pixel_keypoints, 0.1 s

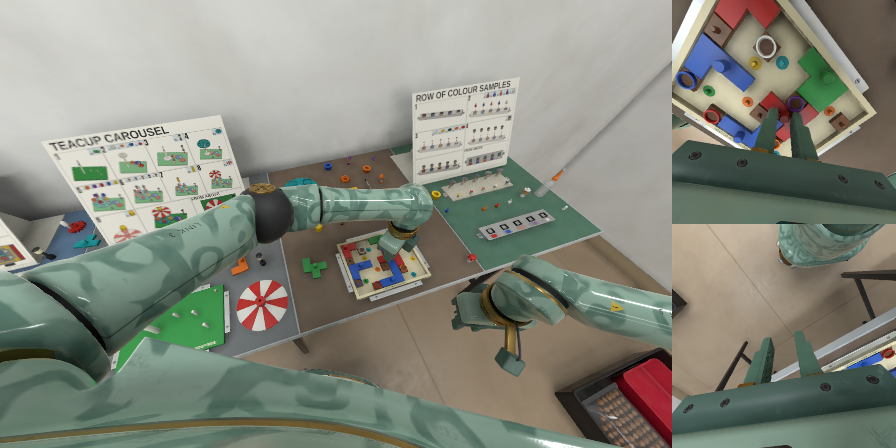R 274 212 473, 0 60 80, -100 -7 6, 28. L 153 84 626, -1 60 80, 66 -59 45, 18. Base. Camera 583, 0 -60 -80

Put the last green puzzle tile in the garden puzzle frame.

R660623501 L564499472557532477549545476 B500500500
